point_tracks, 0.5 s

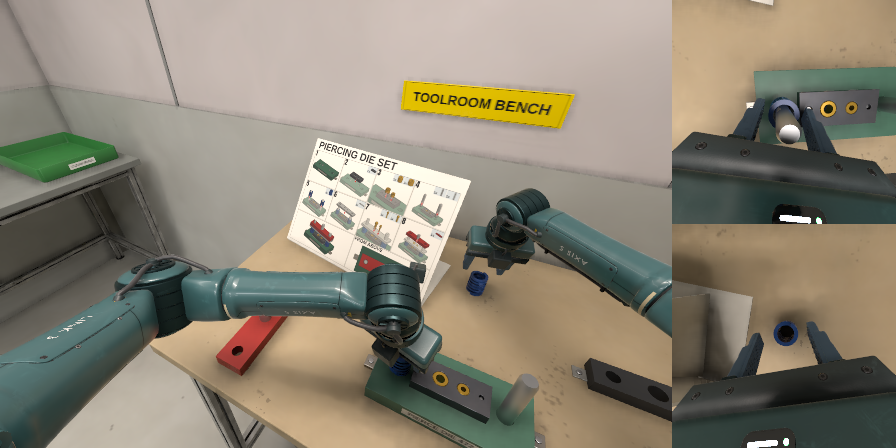R 331 95 667, 10 56 82, 97 15 -21, 60. L 113 217 502, 22 64 74, 74 39 -55, 52. Base. Camera 1387, 0 -82 -57
0: (501.8, 237.2, 0.569)
1: (463.4, 262.1, 0.676)
2: (501.7, 268.4, 0.659)
10: (397.0, 324.2, 0.413)
11: (420.7, 365.5, 0.482)
12: (384.0, 338.7, 0.522)
base: (0.000, 0.000, 0.000)

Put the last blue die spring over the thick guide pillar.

0: (495.6, 252.2, 0.590)
1: (459.3, 274.0, 0.697)
2: (496.3, 280.4, 0.680)
10: (397.3, 322.7, 0.411)
11: (421.1, 364.4, 0.480)
12: (384.2, 337.6, 0.519)
